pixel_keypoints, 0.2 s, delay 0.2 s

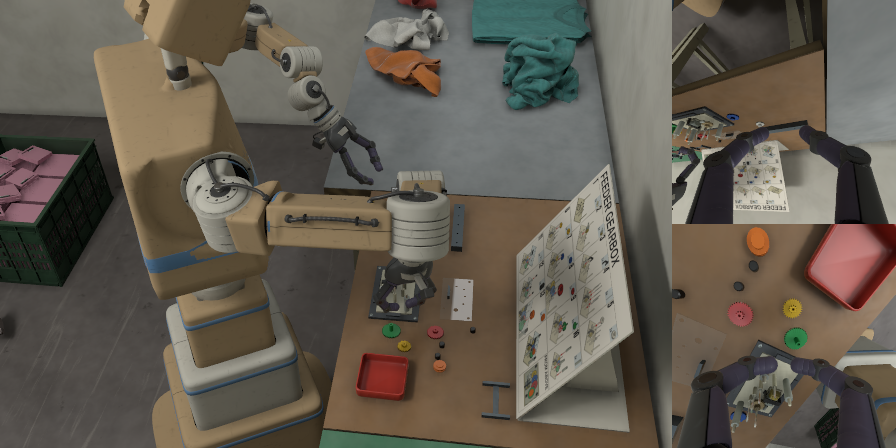R 130 166 1519, -6 73 68, -95 18 -27, 13, tips 0 -15 130, 0 15 131. L 84 -117 1764, 63 72 27, 43 -62 65, 35, tips 0 26 146, 0 -25 147. Base. Camera 1196, -7 -75 -66

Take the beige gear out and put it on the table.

R578510539566568538557582527t500500500i500499500 L503363500539413499532431501t500500500i500500500 B500500500
